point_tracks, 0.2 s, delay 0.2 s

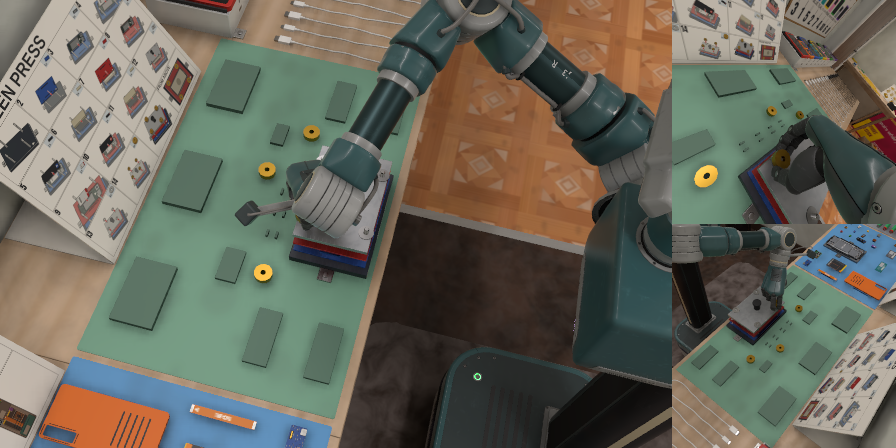R -50 -18 1117, -2 49 87, -20 -85 48, 21, tips 15 28 124, 24 63 125, 5 64 124, -9 40 58, -21 40 52. Base. Camera 1051, 2 -49 -87
0: (301.4, 168.3, 1.013)
1: (305.3, 222.8, 1.107)
2: (300.5, 200.6, 1.127)
3: (0.015, 0.028, 0.124)
4: (0.024, 0.063, 0.125)
5: (0.005, 0.064, 0.124)
6: (-0.009, 0.040, 0.058)
7: (-0.021, 0.040, 0.052)
base: (0.000, 0.000, 0.000)

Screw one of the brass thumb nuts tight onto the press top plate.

0: (303.1, 168.3, 1.013)
1: (298.5, 216.8, 1.113)
2: (309.3, 205.8, 1.123)
3: (0.019, 0.055, 0.114)
4: (0.021, 0.050, 0.120)
5: (0.006, 0.053, 0.119)
6: (-0.010, 0.043, 0.056)
7: (-0.021, 0.041, 0.052)
